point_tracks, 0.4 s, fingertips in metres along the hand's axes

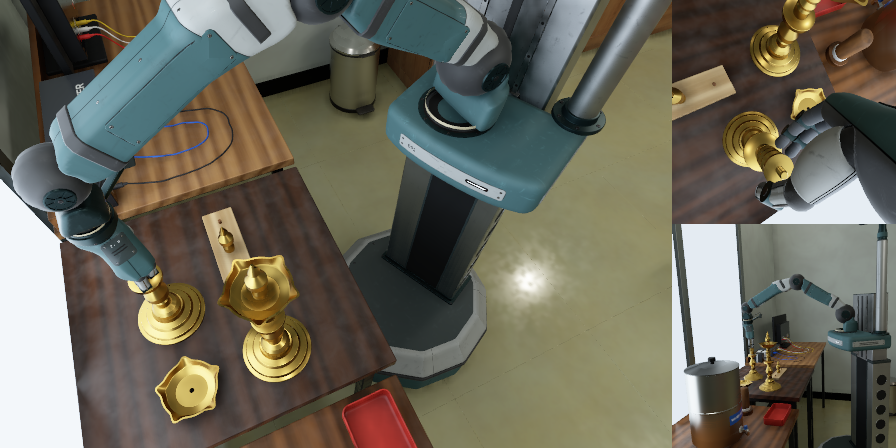R -328 50 702, -44 10 89, 57 80 19, 41, tips 15 18 125, 21 75 125, 4 75 125. Base. Camera 855, 1 -56 -83
0: (130.4, 251.9, 0.595)
1: (115.3, 239.3, 0.696)
2: (140.8, 269.9, 0.708)
3 thumb: (0.015, 0.018, 0.125)
4 index: (0.021, 0.075, 0.125)
5 middle: (0.004, 0.075, 0.125)
base: (0.000, 0.000, 0.000)

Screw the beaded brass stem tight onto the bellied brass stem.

0: (155.6, 212.9, 0.630)
1: (110.3, 249.0, 0.688)
2: (146.2, 256.1, 0.719)
3 thumb: (0.015, 0.024, 0.125)
4 index: (0.021, 0.071, 0.125)
5 middle: (0.004, 0.072, 0.125)
